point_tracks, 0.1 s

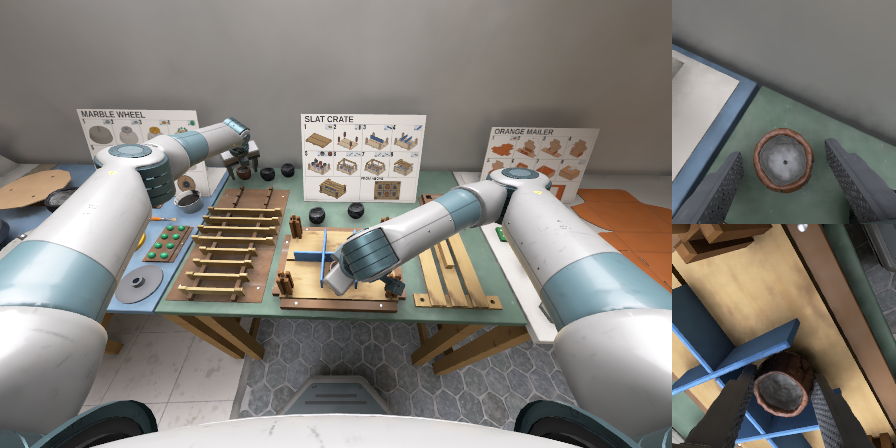R 10 126 598, -16 30 94, -66 68 -33, 56. L -384 -216 935, -28 26 93, 83 -42 37, 84. Base. Head 0 49. Camera 586, 0 -66 -75
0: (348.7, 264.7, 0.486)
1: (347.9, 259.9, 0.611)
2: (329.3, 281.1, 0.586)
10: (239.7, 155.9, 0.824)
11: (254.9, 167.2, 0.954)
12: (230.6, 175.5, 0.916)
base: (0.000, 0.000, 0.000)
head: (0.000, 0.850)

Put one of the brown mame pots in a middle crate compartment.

0: (348.6, 265.0, 0.487)
1: (346.7, 261.5, 0.610)
2: (330.6, 279.9, 0.588)
10: (239.7, 156.0, 0.824)
11: (254.9, 167.2, 0.954)
12: (230.5, 175.6, 0.916)
